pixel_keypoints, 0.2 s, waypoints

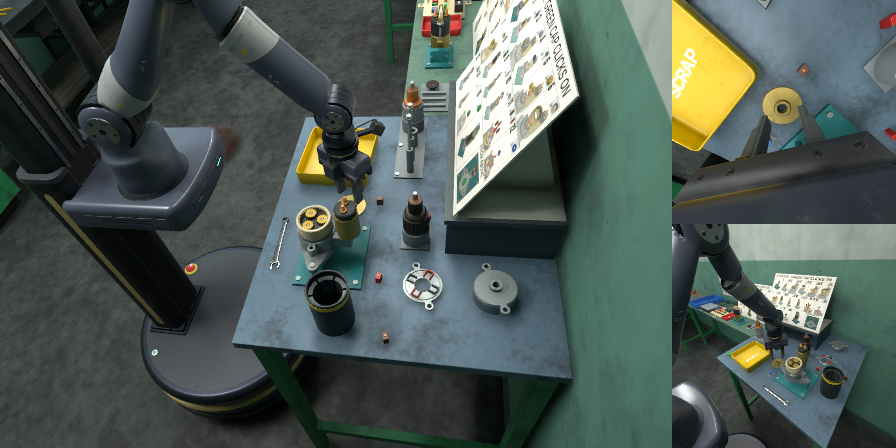R 30 -69 1026, 14 63 76, 71 47 -52, 41. Base. Camera 793, -14 -63 -76

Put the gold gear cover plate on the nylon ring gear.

R505391503503444503523462503 B500500500
